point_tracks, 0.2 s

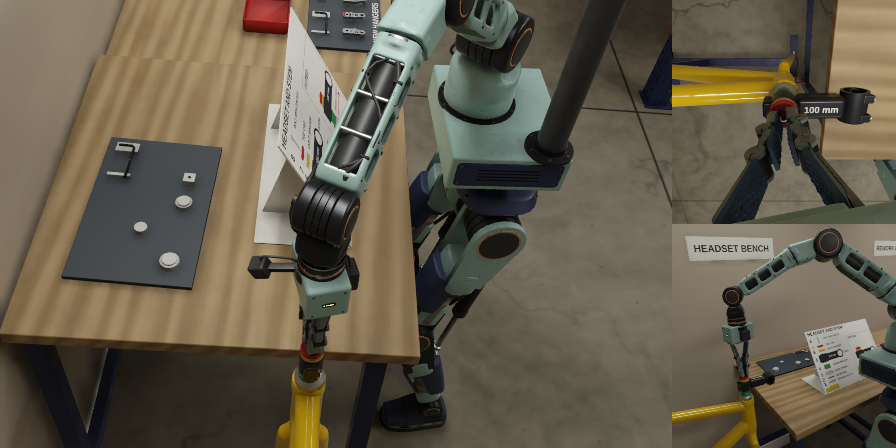R -32 170 1141, -7 66 75, -25 -74 62, 8. Base. Camera 1167, 8 -66 -75
0: (317.7, 289.6, 1.051)
1: (315.5, 345.1, 1.133)
2: (311.2, 329.6, 1.150)
base: (0.000, 0.000, 0.000)

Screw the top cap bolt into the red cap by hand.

0: (317.5, 290.0, 1.052)
1: (310.8, 343.4, 1.135)
2: (313.7, 332.4, 1.148)
